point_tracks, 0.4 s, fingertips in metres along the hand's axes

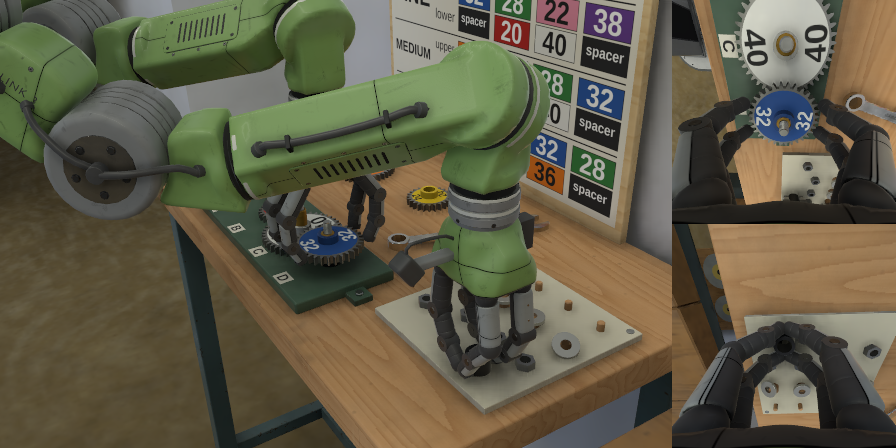R 136 124 687, 7 88 47, -48 -39 79, 0, tips 19 -5 147, 18 6 147, -18 7 146, -18 -5 146. L -9 15 859, 7 88 47, 88 -28 39, 75, tips 18 45 146, 18 -46 146, -18 -46 146, -18 45 146. Base. Camera 466, -7 -88 -47
0: (481.4, 243.9, 0.630)
1: (484.5, 358.8, 0.679)
2: (471.2, 347.7, 0.695)
3 thumb: (0.019, -0.005, 0.147)
4 index: (0.018, 0.006, 0.147)
5 middle: (-0.018, 0.007, 0.146)
6 ring: (-0.018, -0.005, 0.146)
10: (319.0, 140.9, 0.802)
11: (361.6, 224.2, 0.877)
12: (291.2, 247.0, 0.840)
13 thumb: (0.018, 0.045, 0.146)
14 index: (0.018, -0.046, 0.146)
15 middle: (-0.018, -0.046, 0.146)
16 ring: (-0.018, 0.045, 0.146)
base: (0.000, 0.000, 0.000)

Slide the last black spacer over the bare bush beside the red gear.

0: (481.5, 243.7, 0.630)
1: (484.5, 358.7, 0.679)
2: (471.2, 347.5, 0.695)
3 thumb: (0.019, 0.003, 0.143)
4 index: (0.018, -0.005, 0.142)
5 middle: (-0.018, -0.003, 0.142)
6 ring: (-0.018, 0.004, 0.142)
10: (313.9, 117.6, 0.800)
11: (360.1, 201.8, 0.878)
12: (282.7, 226.4, 0.835)
13 thumb: (0.018, 0.050, 0.146)
14 index: (0.018, -0.051, 0.146)
15 middle: (-0.018, -0.051, 0.146)
16 ring: (-0.018, 0.051, 0.146)
